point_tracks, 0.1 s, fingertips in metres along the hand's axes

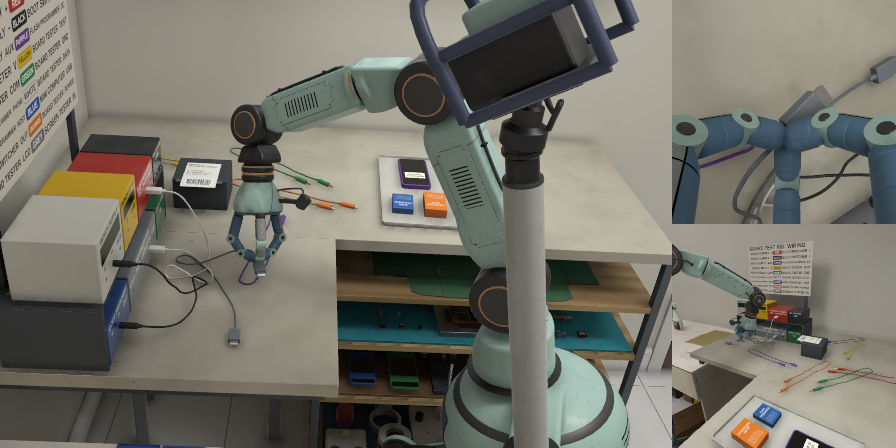R -144 69 1381, -1 99 13, -74 8 -66, 1, tips 0 -7 133, 7 4 130, -7 7 133. Base. Camera 1683, 6 -86 -51
0: (257.0, 195.9, 1.365)
1: (261.9, 259.7, 1.388)
2: (252.7, 261.0, 1.374)
3 thumb: (0.000, -0.007, 0.133)
4 index: (0.007, 0.004, 0.130)
5 middle: (-0.007, 0.007, 0.133)
base: (0.000, 0.000, 0.000)

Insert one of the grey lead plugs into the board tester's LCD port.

0: (257.0, 191.9, 1.386)
1: (252.9, 254.7, 1.409)
2: (242.9, 254.1, 1.400)
3 thumb: (0.000, 0.002, 0.127)
4 index: (0.000, 0.000, 0.125)
5 middle: (0.004, -0.002, 0.124)
